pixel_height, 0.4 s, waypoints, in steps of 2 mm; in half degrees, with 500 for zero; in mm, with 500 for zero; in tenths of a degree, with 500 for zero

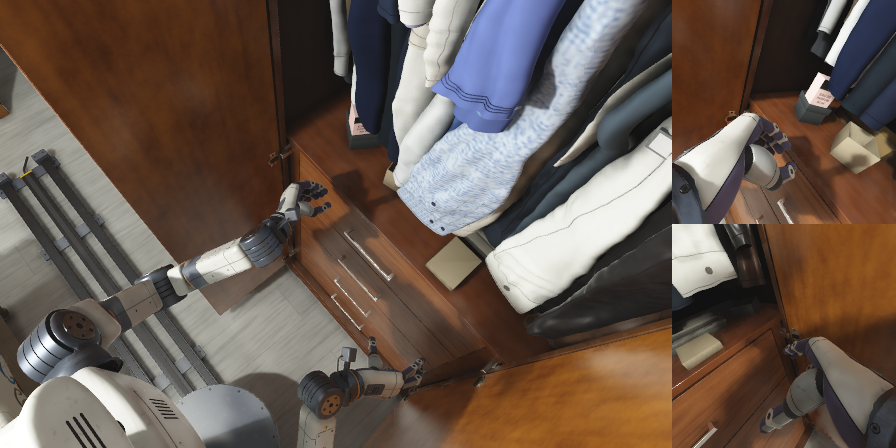R 202 1100 140, 38 64 67, 90 -7 -44, 96, tips 15 -12 123, 23 106 124, 6 106 125, -10 40 66, -21 39 60. L 35 1043 490, 81 52 27, 32 -1 -95, 20, tips 15 -30 123, 21 -64 125, 4 -66 125, -13 -69 122, -27 -70 110. Base. Camera 2224, 6 92 38, 100 -6 0

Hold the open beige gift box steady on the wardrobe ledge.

R396361541493506512500t500500500i499500500m500500500r500500501l501499501 L344176620496480512507t499504502i500496501m500498501r500500500l500500500 B500500500
